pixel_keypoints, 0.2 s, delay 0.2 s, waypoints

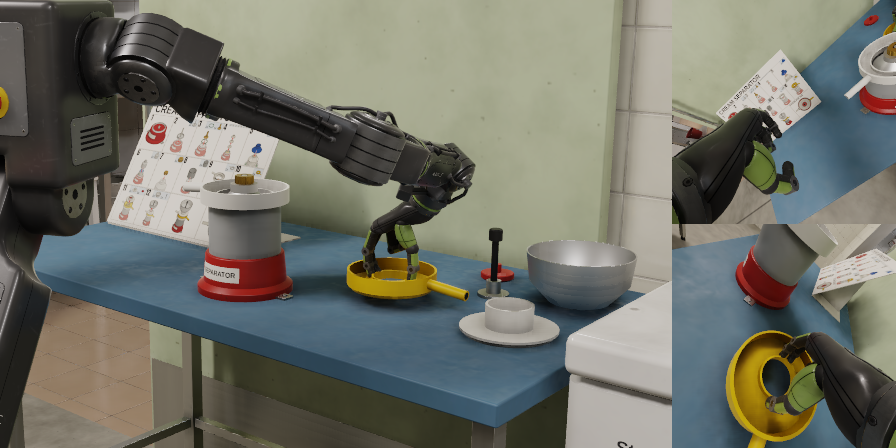R 96 85 1794, -1 97 22, -78 -15 61, 63, tips 15 6 124, 24 84 125, 6 83 125, -10 41 58, -21 39 53. L -468 -224 1914, -1 98 21, -72 14 -68, 25, tips 16 -19 106, 17 -74 107, 7 -43 74, -10 -40 66, -21 -40 59. Base. Camera 524, 1 -98 -22

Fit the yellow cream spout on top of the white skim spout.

R556377487571485490538477485t501525498i499487499m500488498r500501498l500501499 L244221500235320499260318501t499500501i500500501m500500500r500500500l500500500 B500500500
